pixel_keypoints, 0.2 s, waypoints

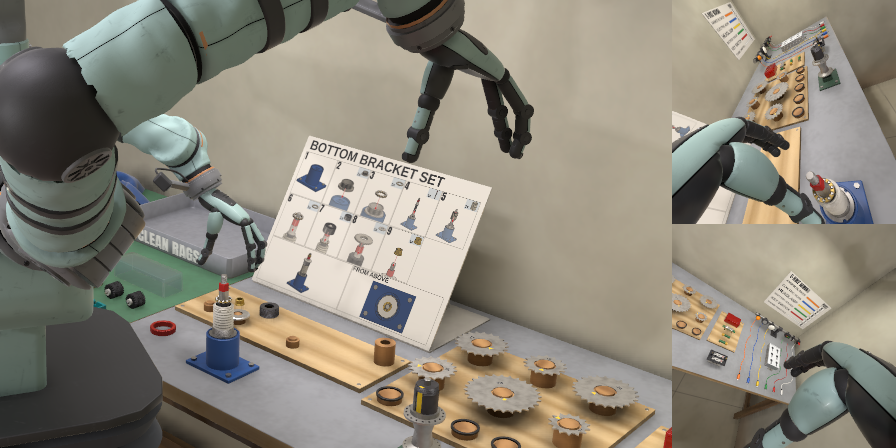R 110 -67 979, -5 94 35, 91 -10 40, 81, tips 13 -10 103, 18 89 104, 3 90 105. L -170 59 1774, -8 99 14, -98 -10 14, 72, tips 12 4 104, 20 -79 107, 5 -80 105. Base. Camera 858, 5 -94 -35

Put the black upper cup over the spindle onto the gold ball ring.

R638179501575391501674378501 L406445521379552519423560521t500491500i500507499m500508500 B500499500
